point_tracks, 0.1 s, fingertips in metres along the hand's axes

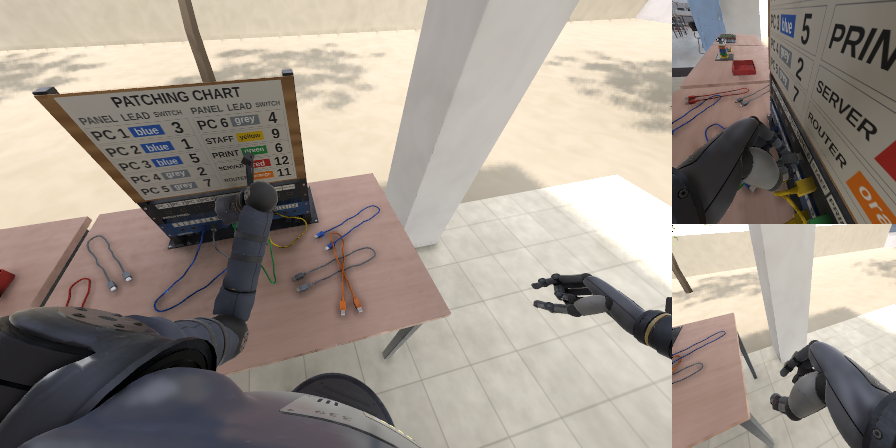R 443 153 485, -58 28 77, 45 -68 58, 17, tips 15 25 124, 15 69 126, 6 43 74, -10 40 66, -22 39 60. L -305 -54 693, -15 2 99, 97 -18 15, 4, tips 16 -33 124, 16 -59 125, 7 -45 63, -10 -43 56, -22 -42 50. Base. Head 18 50. Camera 1461, 0 -65 -76
0: (627.4, 291.2, 0.393)
1: (540.5, 301.0, 0.474)
2: (539.1, 286.4, 0.496)
3 thumb: (0.015, 0.025, 0.124)
4 index: (0.015, 0.069, 0.126)
5 middle: (0.006, 0.043, 0.074)
6 ring: (-0.010, 0.040, 0.066)
7 little: (-0.022, 0.039, 0.060)
10: (223.0, 201.0, 0.575)
11: (240.4, 204.9, 0.695)
12: (232.4, 206.1, 0.691)
13 thumb: (0.016, -0.033, 0.124)
14 index: (0.016, -0.059, 0.125)
15 middle: (0.007, -0.045, 0.063)
16 ring: (-0.010, -0.043, 0.056)
17 little: (-0.022, -0.042, 0.050)
base: (0.000, 0.000, 0.000)
head: (0.318, 0.869)

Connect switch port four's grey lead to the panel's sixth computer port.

0: (627.1, 291.0, 0.393)
1: (540.3, 300.9, 0.475)
2: (538.9, 286.3, 0.496)
3 thumb: (0.015, 0.024, 0.124)
7 little: (-0.021, 0.039, 0.060)
10: (223.8, 199.4, 0.579)
11: (240.4, 203.6, 0.699)
12: (233.7, 204.6, 0.696)
13 thumb: (0.017, -0.044, 0.121)
14 index: (0.017, -0.048, 0.122)
17 little: (-0.021, -0.042, 0.051)
